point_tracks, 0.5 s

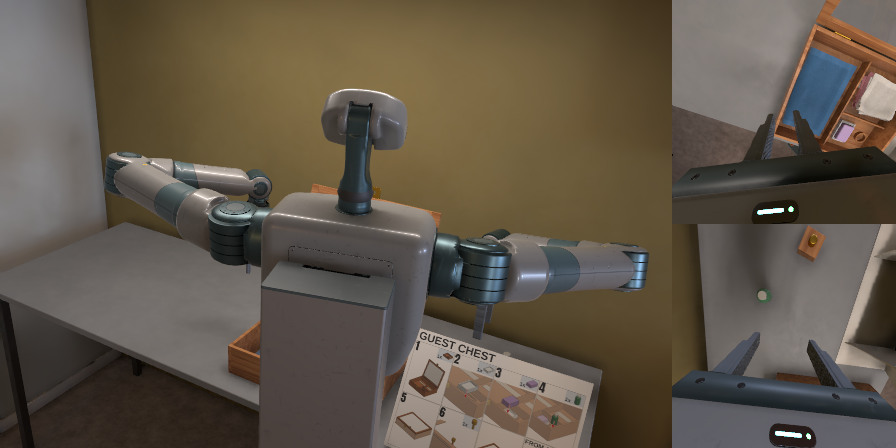R 416 291 1671, -6 92 38, -46 31 -83, 88. L -231 130 1702, -6 92 38, 100 5 4, 34. Base. Camera 1064, 6 -92 -39
0: (487.7, 288.2, 1.625)
1: (485.8, 316.8, 1.716)
2: (476.1, 334.3, 1.626)
10: (255.8, 229.7, 1.656)
11: (264.7, 268.1, 1.703)
12: (246.1, 267.3, 1.701)
base: (0.000, 0.000, 0.000)

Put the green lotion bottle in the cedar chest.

0: (515.9, 304.7, 1.669)
1: (512.8, 331.5, 1.760)
2: (504.7, 349.5, 1.670)
10: (255.8, 229.7, 1.656)
11: (264.8, 268.0, 1.703)
12: (246.2, 267.3, 1.701)
